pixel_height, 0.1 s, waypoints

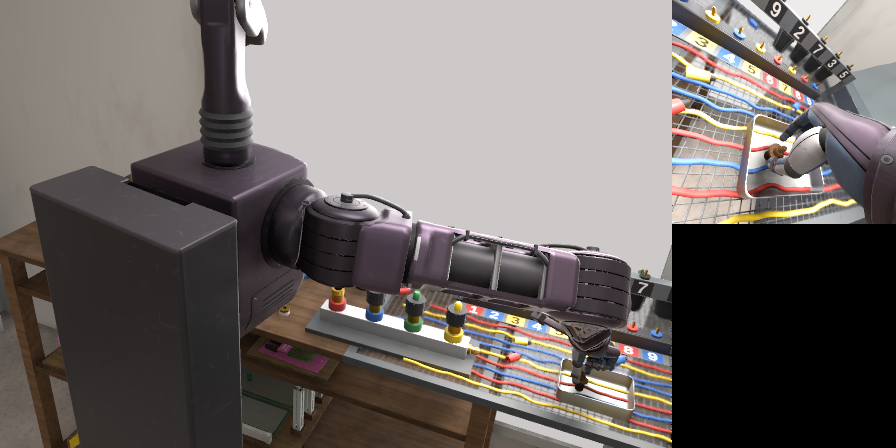R 493 733 875, 0 100 0, 76 0 65, 16, tips 13 20 105, 13 60 106, 5 36 59, -8 35 53, -18 33 49. Base. Camera 773, 2 45 89, 100 -5 0

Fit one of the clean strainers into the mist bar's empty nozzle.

R583364060500499500501t500500500i500500500m500500501r500500501l500500499 B500499500
